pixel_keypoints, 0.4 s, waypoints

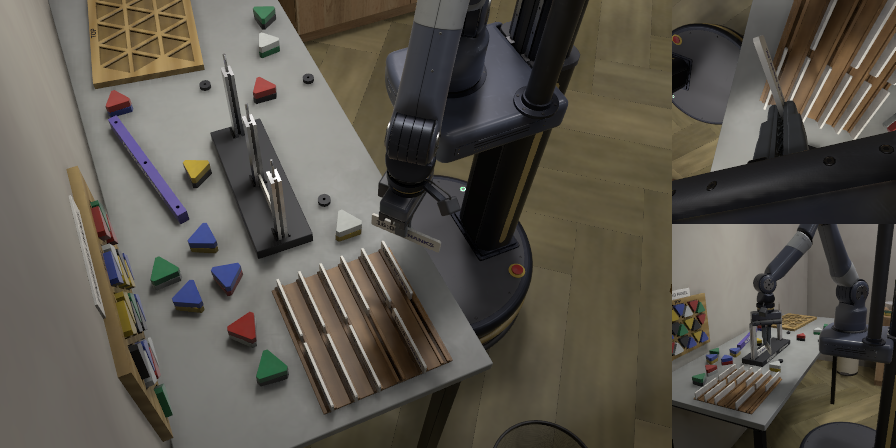R 116 6 1174, 2 59 81, -48 71 -51, 4. Base. Camera 1167, -1 -57 -82

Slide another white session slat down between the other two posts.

R545350515543415514543427515 B500500500
